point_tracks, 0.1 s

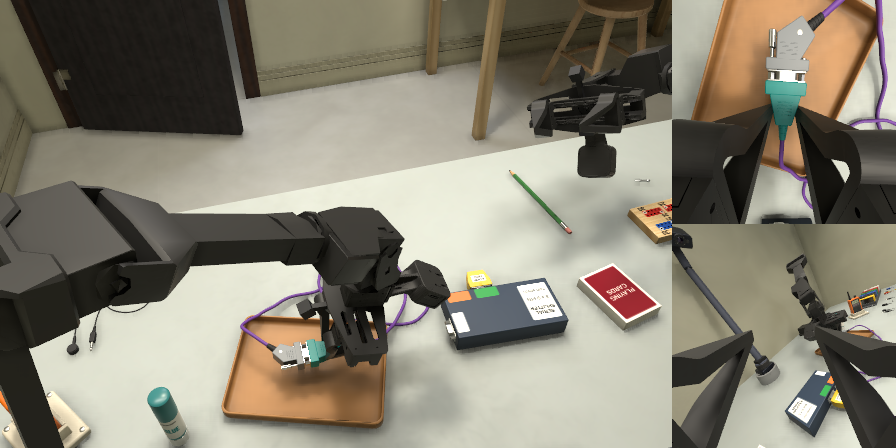R 289 -122 727, -62 42 -66, -74 -5 67, 56. L -5 154 714, -22 69 68, -22 -72 66, 20. Camera 650, -5 -72 -69
0: (589.9, 102.5, 0.806)
1: (590.5, 126.4, 0.701)
2: (530.7, 130.4, 0.753)
10: (354.4, 286.2, 0.632)
11: (327.5, 331.4, 0.728)
12: (334.4, 358.9, 0.701)

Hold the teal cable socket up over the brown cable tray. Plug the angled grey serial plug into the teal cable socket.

0: (589.9, 102.4, 0.806)
1: (590.3, 126.3, 0.701)
2: (530.6, 130.4, 0.753)
10: (354.2, 286.4, 0.633)
11: (328.2, 334.8, 0.725)
12: (333.4, 355.4, 0.705)
